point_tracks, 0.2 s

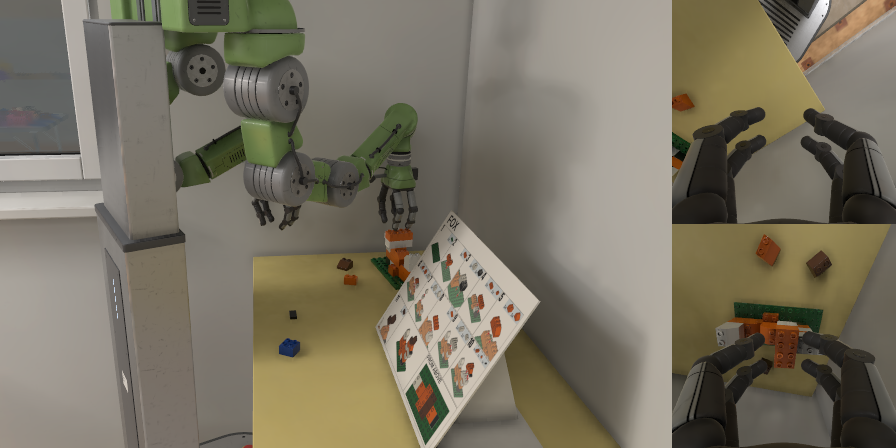R 154 -9 1595, -1 94 33, -37 -31 87, 41, tips 18 -29 147, 18 29 147, -18 29 147, -18 -29 147. L -155 -9 1625, -1 94 33, -87 -17 47, 42, tips 19 29 146, 18 -29 147, -18 -29 147, -18 29 147. Base. Camera 654, 1 -94 -33
0: (397.3, 174.0, 1.555)
1: (400.9, 223.3, 1.568)
2: (389.8, 215.9, 1.621)
3: (0.018, -0.029, 0.147)
4: (0.018, 0.029, 0.147)
5: (-0.018, 0.029, 0.147)
6: (-0.018, -0.029, 0.147)
10: (274.6, 175.0, 1.586)
11: (265.8, 217.7, 1.640)
12: (285.4, 221.7, 1.611)
13: (0.019, 0.029, 0.146)
14: (0.018, -0.029, 0.147)
15: (-0.018, -0.029, 0.147)
16: (-0.018, 0.029, 0.147)
base: (0.000, 0.000, 0.000)

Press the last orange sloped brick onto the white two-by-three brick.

0: (383.9, 179.3, 1.541)
1: (391.6, 228.0, 1.560)
2: (375.3, 221.5, 1.606)
4: (0.018, 0.029, 0.146)
5: (-0.018, 0.029, 0.146)
10: (274.5, 175.0, 1.586)
11: (265.7, 217.7, 1.639)
12: (285.3, 221.8, 1.611)
13: (0.019, 0.029, 0.147)
